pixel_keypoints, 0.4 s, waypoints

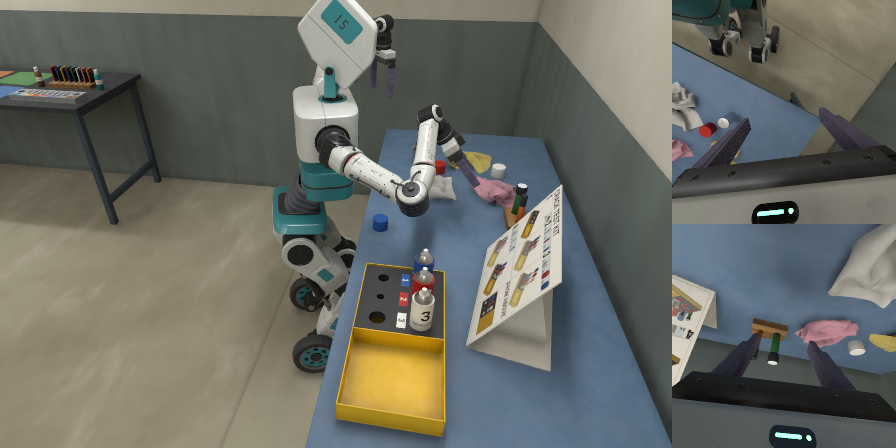R 450 -160 1508, 62 66 42, 4 -57 82, 89. L 192 -572 1932, 2 82 57, -42 -51 75, 128. Base. Camera 888, -1 -82 -57

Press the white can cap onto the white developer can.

R629373575650418584639399574 L545255500 B500500500
